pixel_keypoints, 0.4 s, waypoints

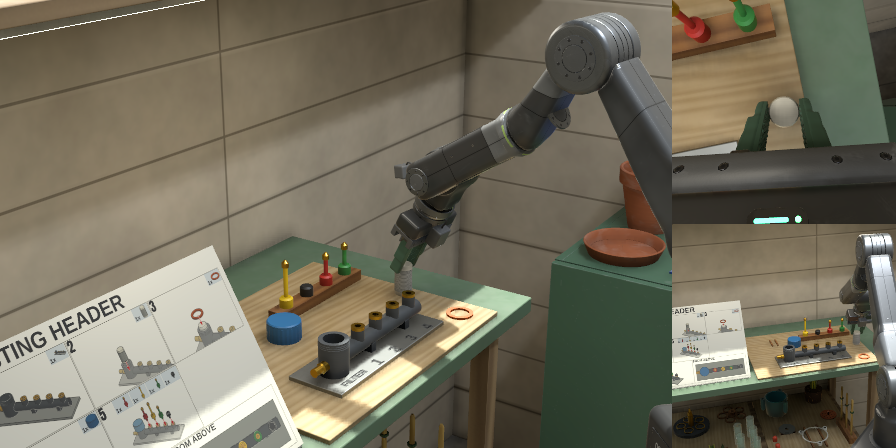R 122 68 1873, -32 73 61, 68 -27 68, 30. Camera 796, -1 -94 -35

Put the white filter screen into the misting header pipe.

R590466491556546492572536490
